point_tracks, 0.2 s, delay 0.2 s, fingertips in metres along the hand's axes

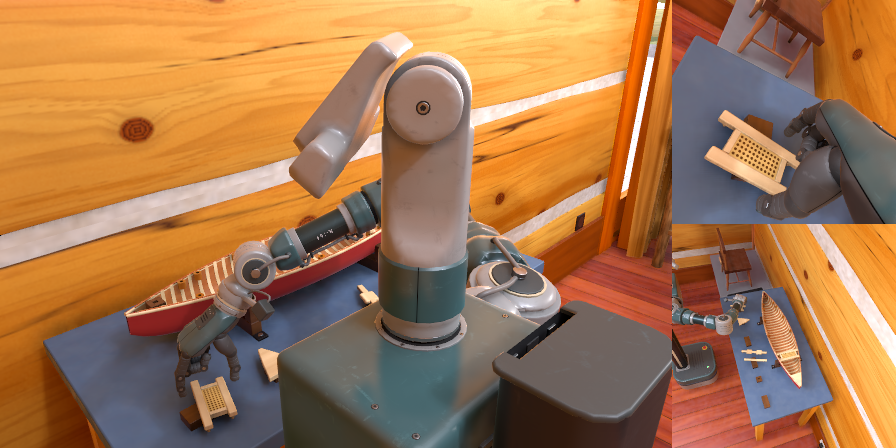R -220 273 914, 3 92 40, -91 19 -38, 50, tips 15 3 125, 15 91 126, 6 44 74, -10 40 66, -22 39 60. Base. Camera 650, -3 -92 -40
0: (198.5, 322.4, 0.866)
1: (227.5, 374.7, 0.927)
2: (187.3, 387.1, 0.901)
3 thumb: (0.015, 0.003, 0.125)
4 index: (0.015, 0.091, 0.126)
5 middle: (0.006, 0.044, 0.074)
6 ring: (-0.010, 0.040, 0.066)
7 little: (-0.022, 0.039, 0.060)
base: (0.000, 0.000, 0.000)

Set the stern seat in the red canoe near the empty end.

0: (199.9, 330.0, 0.871)
1: (225.9, 382.2, 0.931)
2: (190.7, 393.1, 0.908)
3 thumb: (0.015, 0.008, 0.125)
4 index: (0.015, 0.085, 0.126)
5 middle: (0.007, 0.044, 0.074)
6 ring: (-0.010, 0.040, 0.067)
7 little: (-0.021, 0.039, 0.060)
